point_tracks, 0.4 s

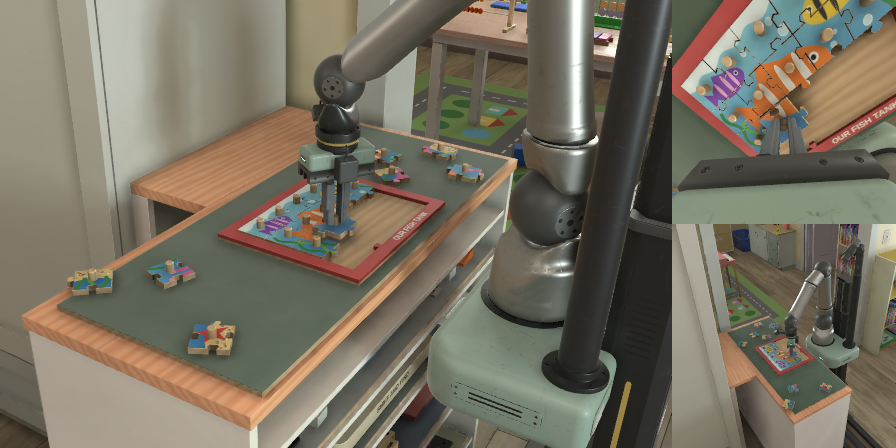R -2 -14 1297, -3 88 47, 91 -17 38, 11. Base. Camera 643, 3 -89 -46
0: (336.4, 144.9, 1.241)
1: (325.1, 216.1, 1.291)
2: (342.7, 213.0, 1.303)
base: (0.000, 0.000, 0.000)

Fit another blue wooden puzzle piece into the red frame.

0: (336.2, 149.9, 1.244)
1: (328.1, 220.1, 1.297)
2: (339.4, 218.0, 1.304)
